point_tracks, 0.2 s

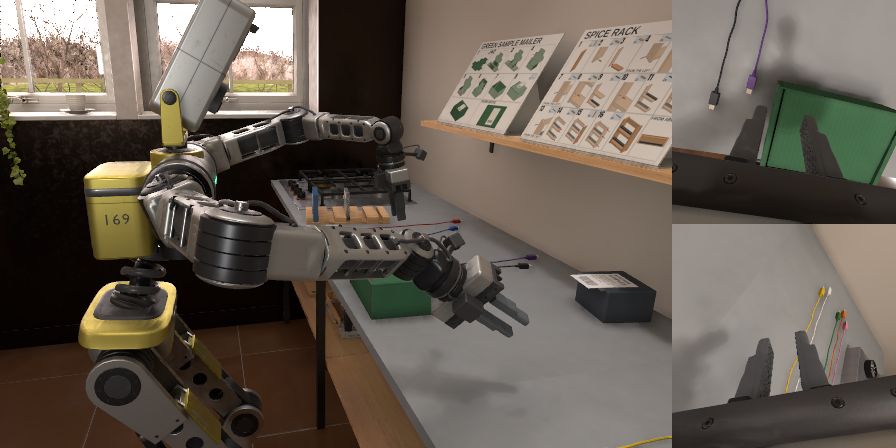R 280 156 802, 82 53 20, 55 -65 -53, 24. L 157 -27 1273, 16 94 31, 20 28 -94, 35. Base. Camera 511, 1 -96 -28
0: (452.9, 283.5, 0.778)
1: (501.9, 329.4, 0.813)
2: (522.1, 314.2, 0.790)
10: (391.1, 165.7, 1.236)
11: (400.9, 215.0, 1.247)
12: (393.9, 209.3, 1.299)
base: (0.000, 0.000, 0.000)

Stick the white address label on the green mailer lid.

0: (485.8, 303.8, 0.736)
1: (543.5, 347.0, 0.765)
2: (564.0, 326.1, 0.743)
10: (391.6, 165.3, 1.237)
11: (399.8, 214.8, 1.248)
12: (393.0, 209.1, 1.300)
